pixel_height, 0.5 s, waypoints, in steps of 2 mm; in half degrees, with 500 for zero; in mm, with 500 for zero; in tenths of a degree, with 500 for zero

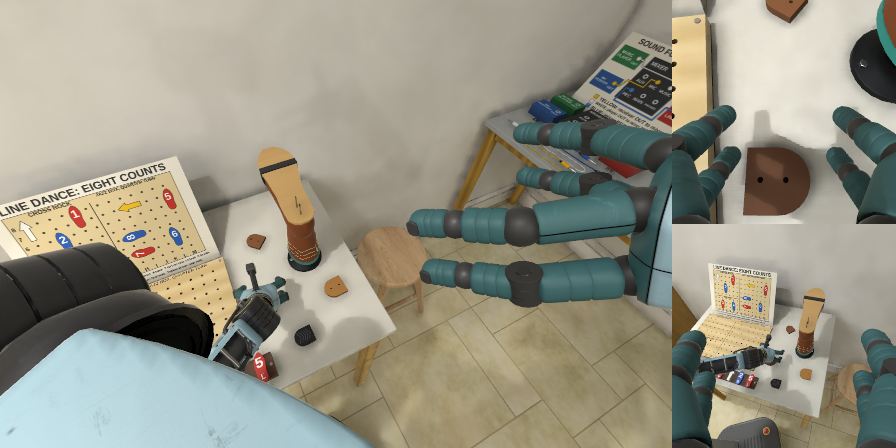R 108 159 145, -61 50 61, 72 4 69, 112, tips 19 -66 131, 19 66 131, -19 66 131, -19 -66 131. L -188 735 345, -18 77 62, 96 0 29, 71, tips 19 44 131, 19 -44 131, -19 -44 131, -19 44 131. Base. Camera 1564, 0 80 61, 100 0 0

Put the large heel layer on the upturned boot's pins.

R491196702500500500500 L262300408500500500501t500500500i500500500m500500500r500500500 B500500500
